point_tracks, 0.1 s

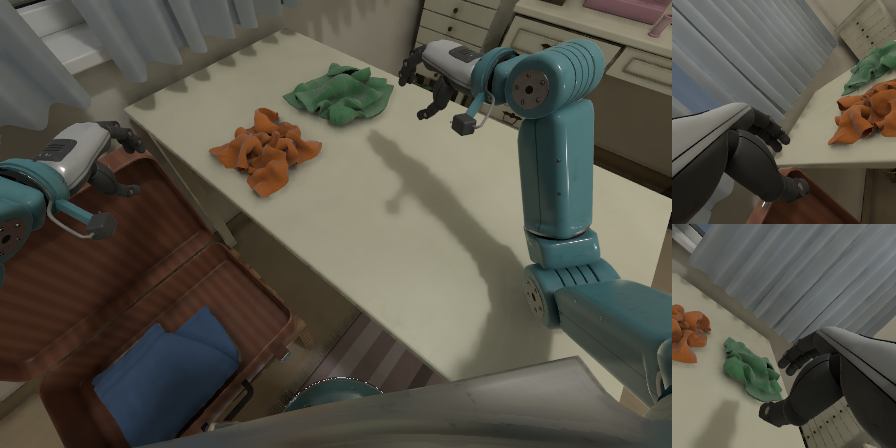R 140 -227 497, -22 11 97, -41 -91 1, 52, tips 15 13 124, 21 80 125, 5 80 125. L -324 -90 448, -2 7 100, 3 100 -7, 52, tips 15 -14 124, 21 -80 126, 4 -80 126. Base. Head -10 58. Camera 1254, 0 -53 -85
0: (457.4, 46.1, 0.381)
1: (422.2, 113.3, 0.497)
2: (405.5, 76.7, 0.498)
3: (0.015, 0.013, 0.124)
4: (0.021, 0.080, 0.125)
5: (0.005, 0.080, 0.125)
10: (61.0, 139.0, 0.328)
11: (132.0, 189.0, 0.445)
12: (133.0, 145.0, 0.451)
13: (0.015, -0.014, 0.124)
14: (0.021, -0.080, 0.126)
15: (0.004, -0.080, 0.126)
base: (0.000, 0.000, 0.000)
head: (-0.173, 1.012)

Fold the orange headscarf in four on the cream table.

0: (457.0, 45.8, 0.380)
1: (422.1, 113.3, 0.496)
2: (405.2, 76.5, 0.497)
3: (0.015, 0.014, 0.124)
4: (0.021, 0.081, 0.125)
10: (59.7, 139.5, 0.328)
11: (131.4, 189.4, 0.445)
12: (132.3, 145.2, 0.450)
15: (0.004, -0.079, 0.126)
base: (0.003, -0.004, -0.018)
head: (-0.173, 1.011)
